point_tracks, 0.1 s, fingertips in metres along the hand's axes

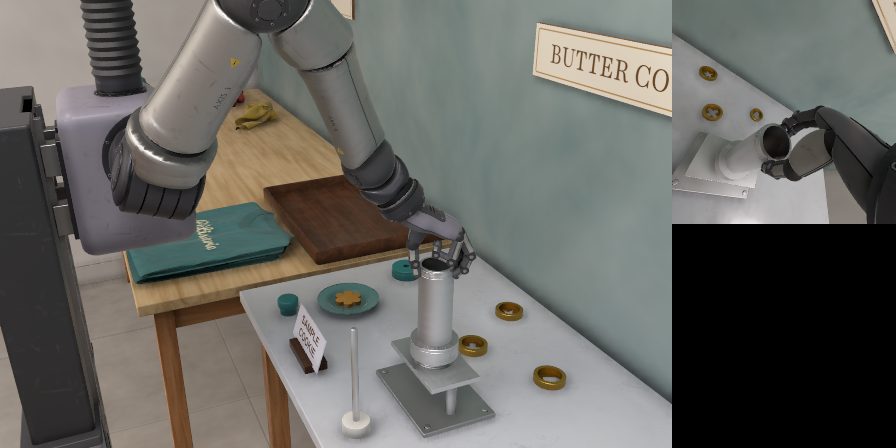R 145 64 991, 4 88 47, 100 -4 -2, 42, tips 10 11 104, 20 67 105, 5 64 105, -8 36 47. Base. Camera 1488, -3 -91 -40
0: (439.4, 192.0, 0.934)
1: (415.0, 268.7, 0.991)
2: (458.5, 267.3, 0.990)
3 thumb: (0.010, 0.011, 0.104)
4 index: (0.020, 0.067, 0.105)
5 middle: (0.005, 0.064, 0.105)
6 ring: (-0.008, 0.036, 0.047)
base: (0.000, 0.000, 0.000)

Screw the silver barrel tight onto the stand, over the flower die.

0: (432.5, 193.4, 0.939)
1: (419.0, 266.1, 1.005)
2: (448.6, 273.7, 0.981)
3 thumb: (0.013, 0.037, 0.099)
4 index: (0.018, 0.051, 0.103)
5 middle: (0.005, 0.055, 0.103)
6 ring: (-0.008, 0.035, 0.047)
